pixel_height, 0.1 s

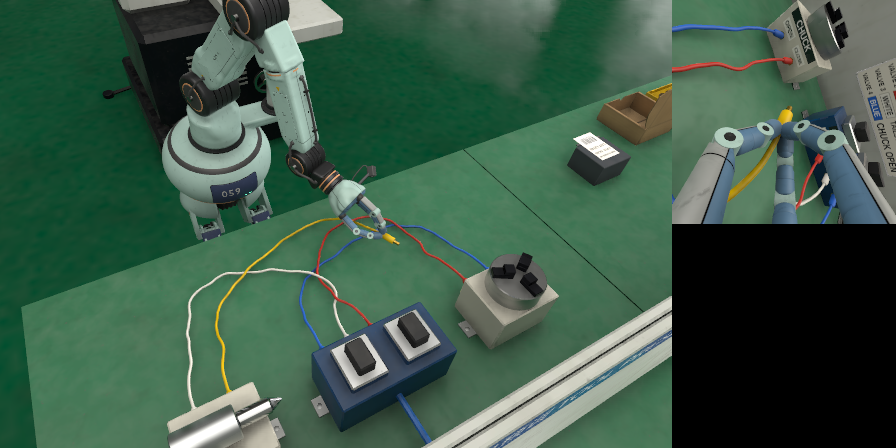R 133 840 739, 73 42 -54, -36 -43 -83, 1, tips 0 -11 147, 5 2 145, -8 6 147. Base. Camera 951, 2 74 67, 100 -3 0

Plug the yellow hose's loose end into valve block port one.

R376248100498518497499t500506497i495498497m507495496 B500500500
